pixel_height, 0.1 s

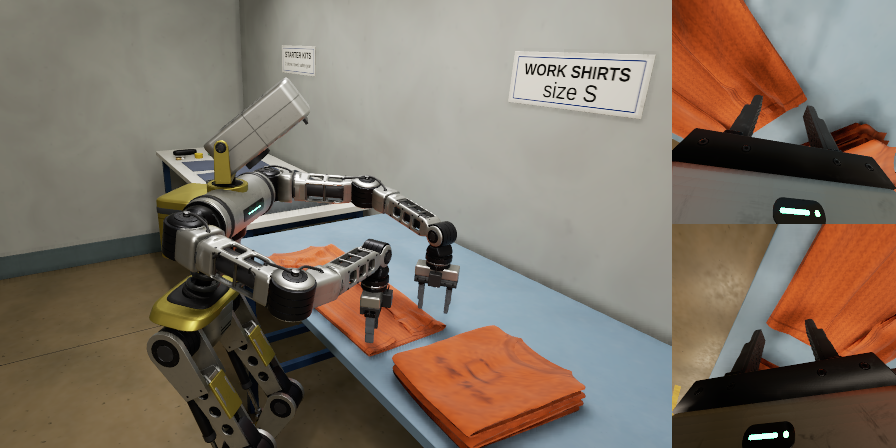R 103 664 1056, 0 100 0, 23 0 97, 57. L 279 658 1176, -1 100 0, 94 1 -33, 58. Base. Camera 724, 1 34 94, 100 -2 0

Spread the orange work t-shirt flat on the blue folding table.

R370331057500502500500 L435308059501492499500 B500500500
